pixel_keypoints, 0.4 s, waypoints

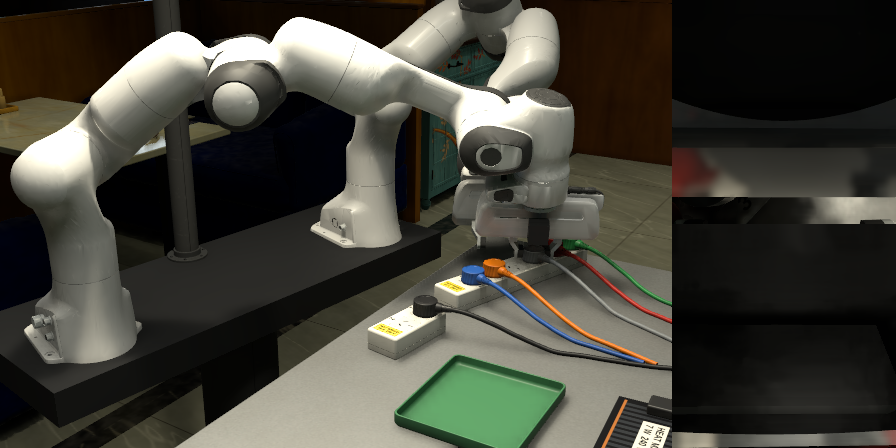R 337 45 1438, 4 85 52, 99 3 -14, 36. L 302 33 1477, -9 94 -34, -99 -4 14, 80. Camera 588, -2 -94 -34

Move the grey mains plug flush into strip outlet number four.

R701430495682521495710522496 L673441501640532502700538502
